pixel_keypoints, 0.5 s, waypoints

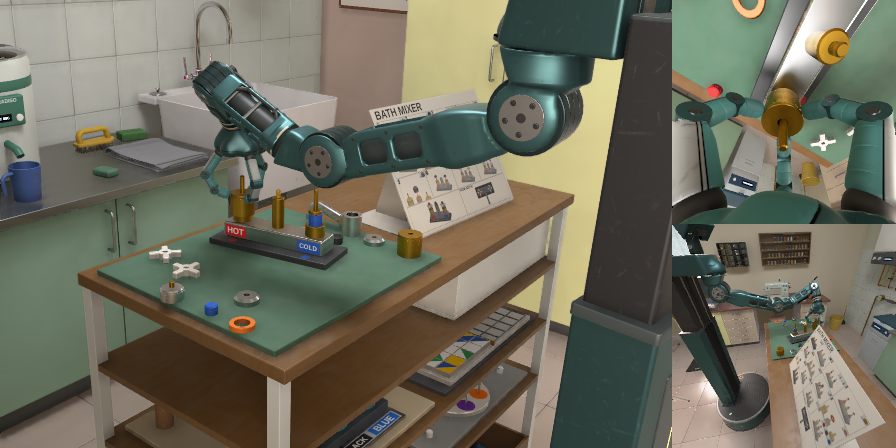R -184 -49 1441, -3 93 36, -48 30 -82, 46, tips 0 -33 138, 26 15 136, -26 15 136. Base. Camera 568, 4 -94 -35

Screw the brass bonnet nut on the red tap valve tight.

R406371501399453502413470499t500497502i502501502m497502503 B500500500
